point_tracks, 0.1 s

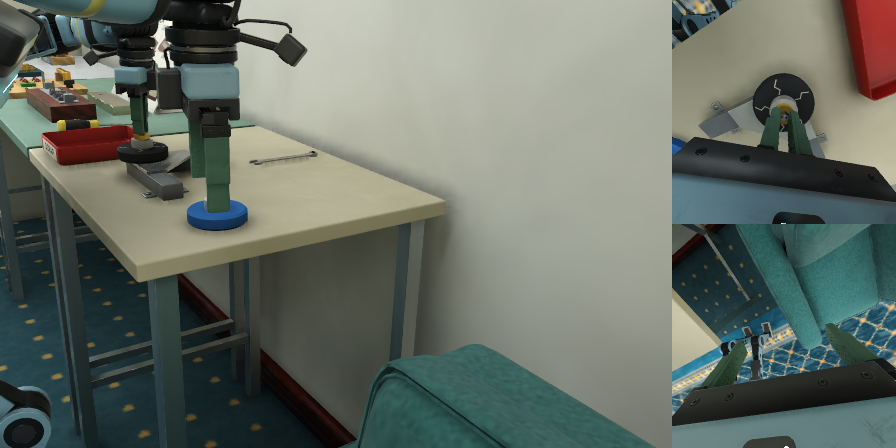R -130 -43 662, -3 94 35, 32 34 -88, 110. L -391 -194 1293, -5 94 35, 8 -35 93, 12. Base. Camera 380, 3 -94 -35
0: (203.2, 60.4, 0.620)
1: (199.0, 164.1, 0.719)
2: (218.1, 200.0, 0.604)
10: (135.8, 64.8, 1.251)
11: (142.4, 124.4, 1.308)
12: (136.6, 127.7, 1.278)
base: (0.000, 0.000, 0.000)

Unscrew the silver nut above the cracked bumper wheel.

0: (204.1, 61.0, 0.620)
1: (199.7, 164.6, 0.719)
2: (218.9, 200.6, 0.605)
10: (136.7, 64.8, 1.251)
11: (140.3, 125.1, 1.302)
12: (141.7, 127.2, 1.285)
